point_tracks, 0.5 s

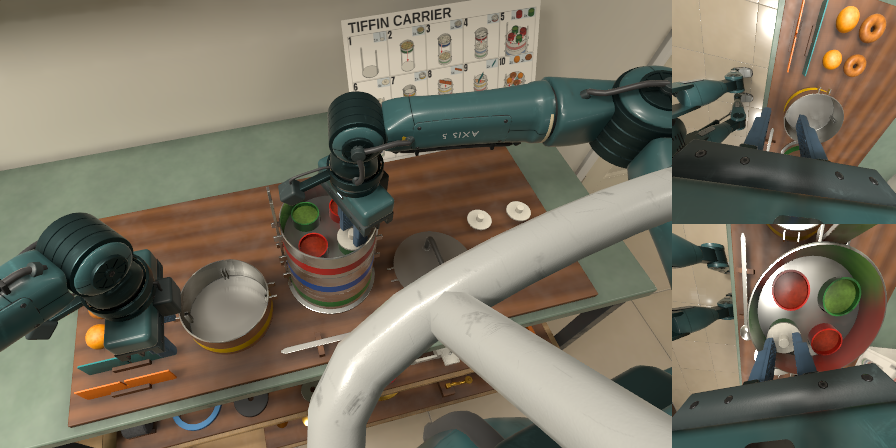R 26 9 657, 2 55 83, -55 -69 47, 24. L -223 142 574, 2 55 84, -23 -81 54, 36. Base. Camera 748, -2 -55 -83
0: (353.8, 178.1, 0.557)
1: (361.1, 239.6, 0.647)
2: (344.2, 219.1, 0.667)
10: (126.1, 293.4, 0.473)
11: (164.4, 311.6, 0.589)
12: (165.3, 352.3, 0.558)
base: (0.000, 0.000, 0.000)

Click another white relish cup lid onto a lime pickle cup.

0: (405.6, 160.2, 0.512)
1: (401.8, 230.4, 0.600)
2: (389.6, 205.6, 0.624)
10: (126.1, 293.5, 0.473)
11: (164.4, 311.8, 0.589)
12: (165.3, 352.4, 0.558)
